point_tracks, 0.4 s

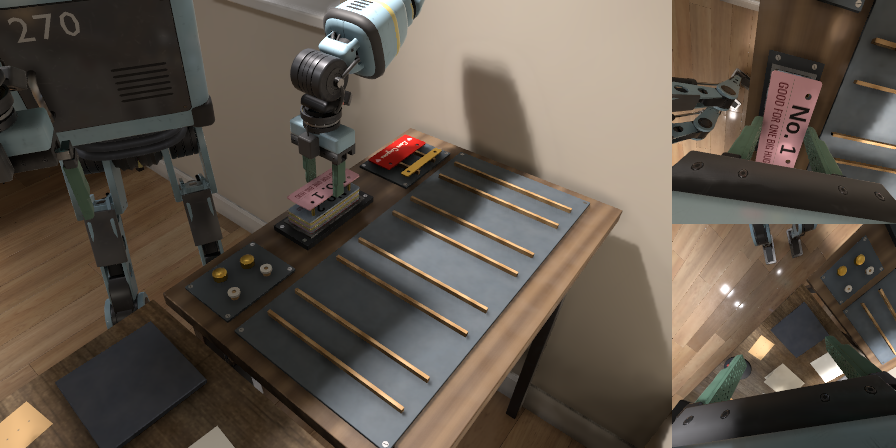R -352 -7 596, 2 77 64, 95 -22 24, 110. L -21 -77 953, 2 76 65, 75 41 -51, 57. Base. Camera 627, -2 -77 -64
0: (-17.5, 124.6, 0.519)
1: (-33.0, 229.5, 0.580)
2: (89.6, 205.1, 0.611)
10: (320.8, 123.5, 0.876)
11: (339.2, 189.2, 0.933)
12: (308.2, 173.6, 0.973)
base: (0.000, 0.000, 0.000)

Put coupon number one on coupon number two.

0: (-17.5, 124.5, 0.519)
1: (-33.0, 229.5, 0.580)
2: (89.6, 205.0, 0.611)
10: (321.0, 125.9, 0.879)
11: (338.0, 190.6, 0.938)
12: (309.6, 176.3, 0.974)
